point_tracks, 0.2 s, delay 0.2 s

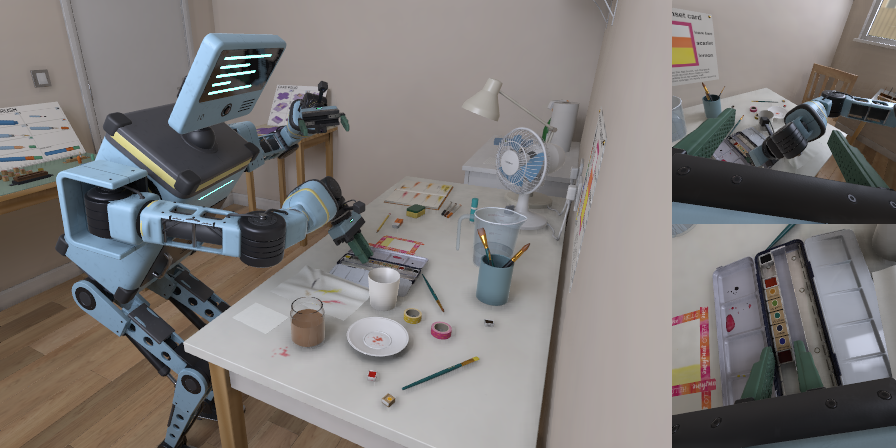R 83 87 1185, 55 83 14, -44 43 -79, 24. L -28 -272 1227, 21 55 -81, -98 14 -16, 110. Base. Camera 573, -1 -92 -39
0: (341.4, 218.7, 1.168)
1: (368.1, 250.8, 1.202)
2: (361.9, 258.7, 1.167)
10: (317.8, 113.5, 1.324)
11: (302.7, 130.4, 1.217)
12: (347.4, 125.5, 1.237)
base: (0.000, 0.000, 0.000)

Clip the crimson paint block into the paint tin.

0: (343.2, 214.3, 1.172)
1: (367.4, 249.7, 1.191)
2: (364.6, 252.8, 1.174)
